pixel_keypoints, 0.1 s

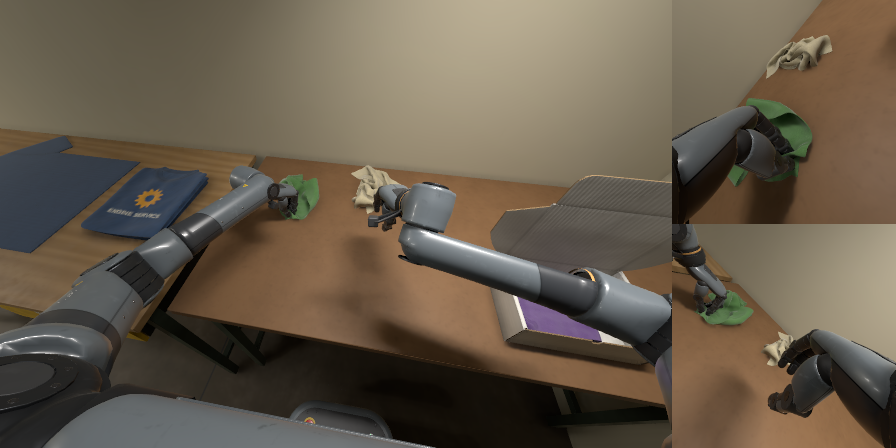R 121 -18 625, -3 51 86, -11 -85 51, 40, tips 17 18 124, 26 75 125, 6 75 125, -15 75 121. L -158 -43 846, 1 66 75, -63 59 -51, 0, tips 16 -36 124, 24 -52 125, 6 -54 125, -13 -52 121. Base. Head 9 49. Camera 625, 0 -66 -75

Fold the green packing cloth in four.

R557443501548505498543472504t500500500i500500500m500500500r500500500 L448442504453483506455481500t500498499i499505498m500505500r501504500 B500500500
